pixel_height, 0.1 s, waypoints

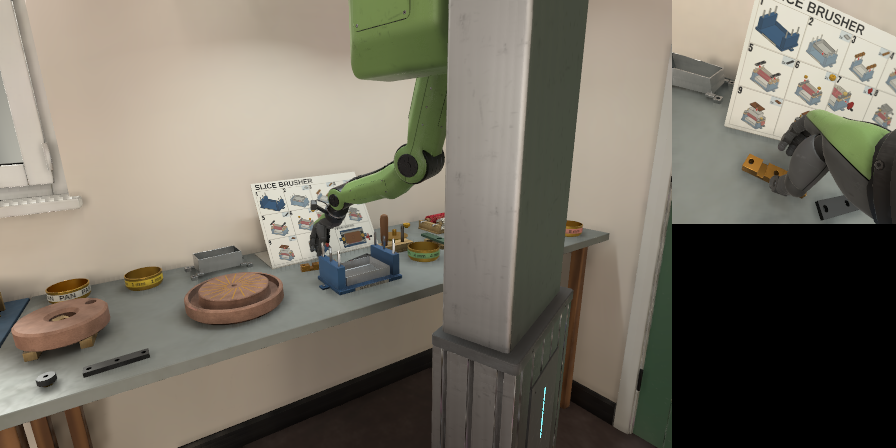R -80 377 1153, -23 97 -7, -29 0 96, 40, tips 15 20 124, 24 74 125, 6 74 125, -10 40 66. Base. Camera 438, -1 25 97, 100 5 0

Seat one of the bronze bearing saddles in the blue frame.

R317261020500500500499t500500500i500500500m500500500r500500500 B500500500
